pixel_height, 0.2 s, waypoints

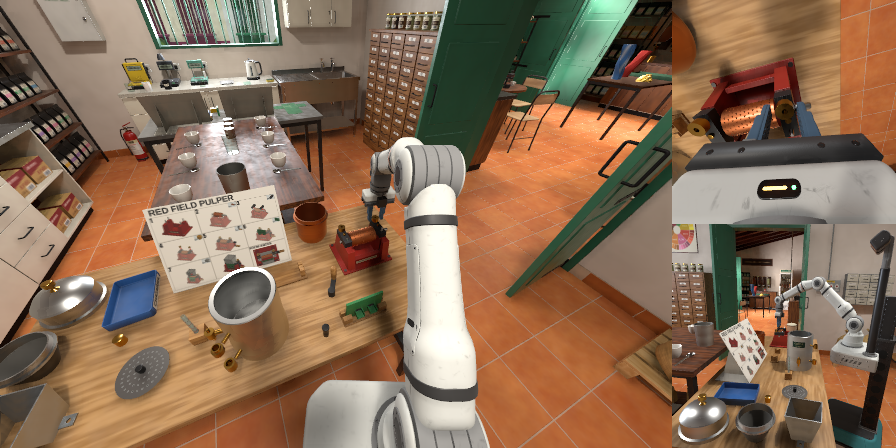R 152 569 684, 0 100 0, 98 0 22, 36. Base. Camera 719, 0 66 75, 100 0 0

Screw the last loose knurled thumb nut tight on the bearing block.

R374216150500466500500 B500500500
